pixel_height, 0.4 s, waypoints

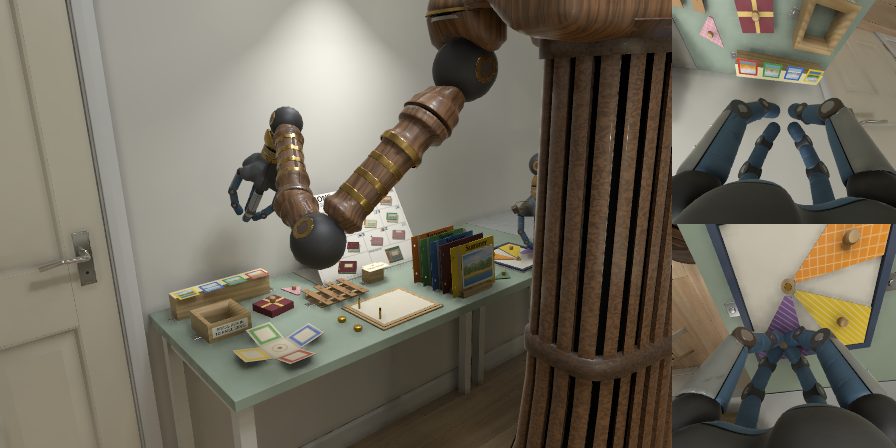R 668 600 1772, -1 100 0, 31 0 95, 8, tips 0 -14 178, 14 0 178, 0 14 178, -14 0 178. L -256 346 1415, -46 85 27, 0 31 -95, 24, tips 0 22 179, 22 0 179, 0 -22 179, -21 0 179. Camera 646, -1 27 96, 100 5 0

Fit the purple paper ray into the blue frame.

R535248032499501502492t500512493i481500488m499482489r519499488 L247211301500500500501t500500501i500500500m500500501r500500500
